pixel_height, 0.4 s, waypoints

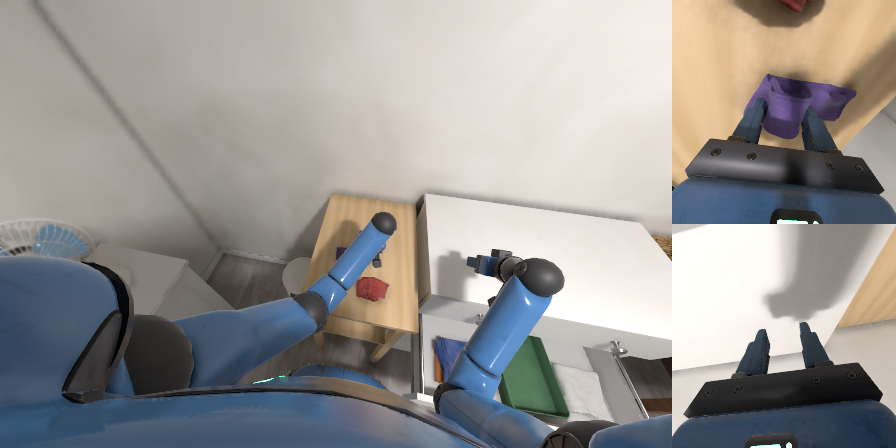R 430 597 324, 12 81 57, -98 0 21, 44. L 103 732 445, -16 97 17, -97 -19 13, 53. Base. Head 11 52. Camera 1054, 0 78 62, 100 0 0

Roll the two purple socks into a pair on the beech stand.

R479262456 L362251320499500498494 B501501500
